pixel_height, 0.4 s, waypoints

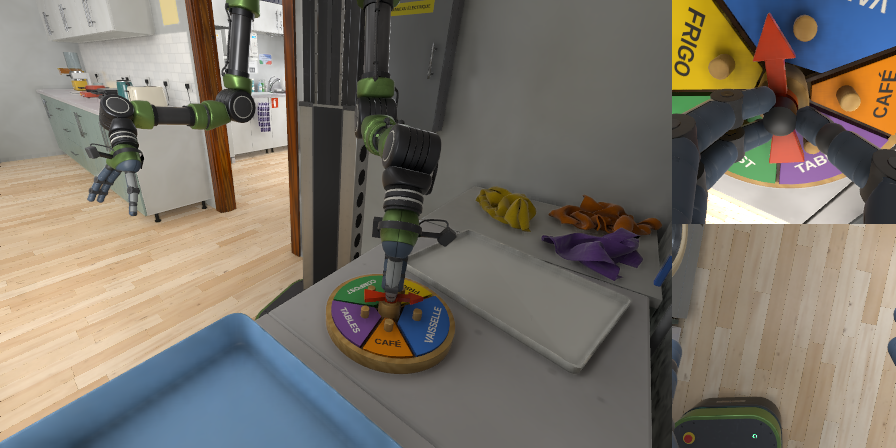R -561 322 744, -23 89 -39, -90 -5 44, 126, tips 0 -75 146, 12 74 147, -12 74 147. L 109 338 441, 2 100 4, -25 5 -97, 11, tips 0 14 145, 12 -14 146, -12 -14 147. Base. Camera 417, 1 44 90, 100 -3 0

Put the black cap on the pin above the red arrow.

R113202094 L391289074500500500489t500473485i500523489m500524488 B500500500
